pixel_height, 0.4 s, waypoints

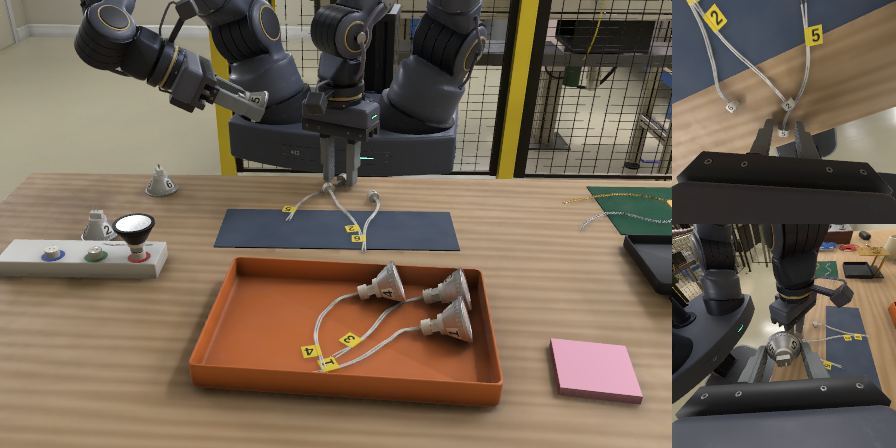R -125 316 942, 84 50 21, 24 0 -97, 48. L 8 431 945, 0 100 0, -88 0 48, 30. Camera 450, 0 48 88, 100 0 0

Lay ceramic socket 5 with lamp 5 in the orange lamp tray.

R251105133500500500490 L339176015500500500470
